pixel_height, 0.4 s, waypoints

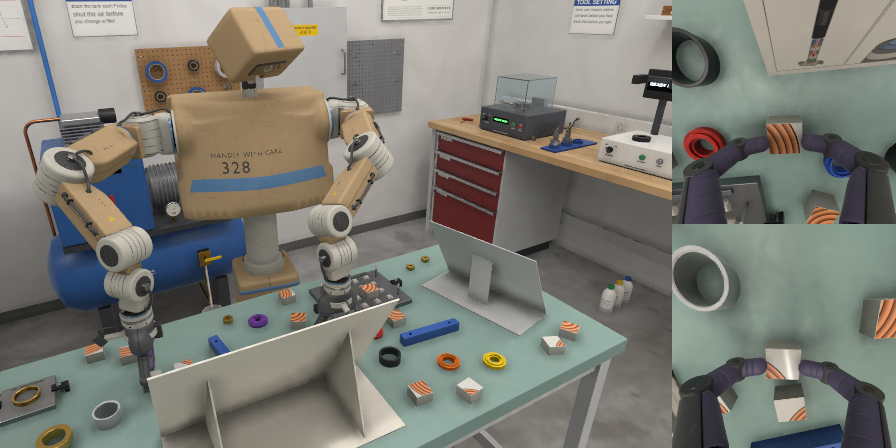R -401 708 778, 0 100 0, -29 0 96, 32, tips 0 -26 130, 0 23 130. L -4 707 889, 0 100 0, -91 0 -41, 32, tips 0 26 130, 0 -23 130. Base. Camera 728, -1 41 91, 100 1 0

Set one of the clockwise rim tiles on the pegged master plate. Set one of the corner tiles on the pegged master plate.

R150360061500500500485t500508497i500489496 L336329055500497500485t500492497i500511495 B500500500
